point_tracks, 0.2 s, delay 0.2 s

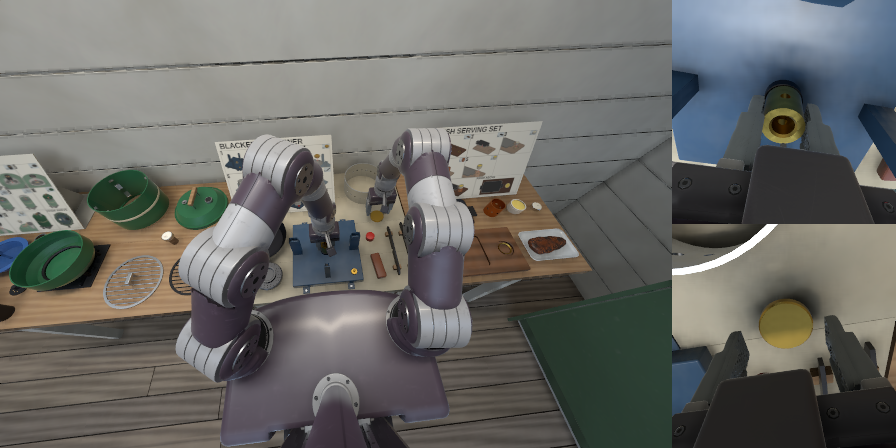R 170 -54 910, 0 52 85, 99 -9 5, 72. L -38 76 808, 0 52 86, 100 -8 5, 36. Base. Camera 802, 0 -52 -86
0: (382.1, 190.5, 0.808)
1: (365.7, 210.6, 0.908)
2: (387.9, 208.6, 0.913)
10: (323.0, 227.6, 0.705)
11: (332.3, 243.5, 0.809)
12: (316.8, 244.9, 0.806)
base: (0.000, 0.000, 0.000)

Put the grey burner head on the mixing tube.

0: (382.0, 190.5, 0.808)
1: (365.6, 210.6, 0.908)
2: (387.9, 208.6, 0.913)
10: (322.9, 227.2, 0.702)
11: (334.2, 243.0, 0.807)
12: (314.8, 244.7, 0.804)
